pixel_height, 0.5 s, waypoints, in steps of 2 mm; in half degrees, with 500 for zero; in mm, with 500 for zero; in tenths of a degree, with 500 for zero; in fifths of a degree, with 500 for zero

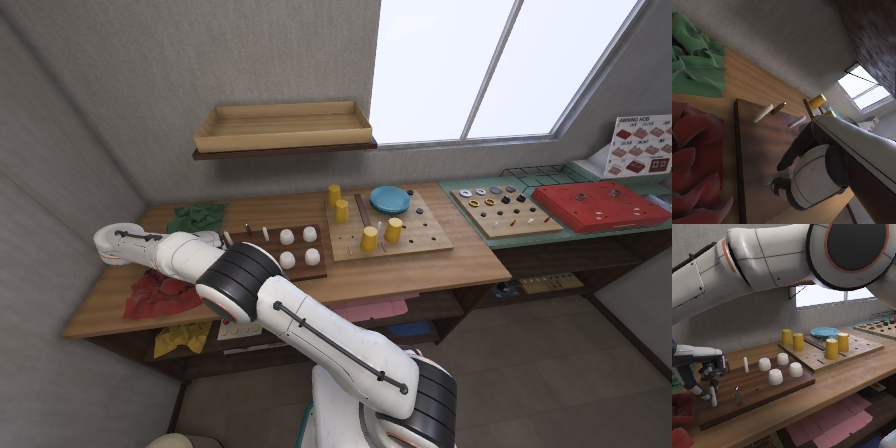R -410 661 461, 19 98 -5, 52 -6 85, 1, tips 21 50 176, 23 81 178, 9 63 90, -14 61 80, -31 59 72. Base. Head -8 45. Camera 1590, 0 70 71, 100 0 0

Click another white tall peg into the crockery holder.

R218256488499500500511t500490500i499511500m500499504r500497503l501497503 B500500500
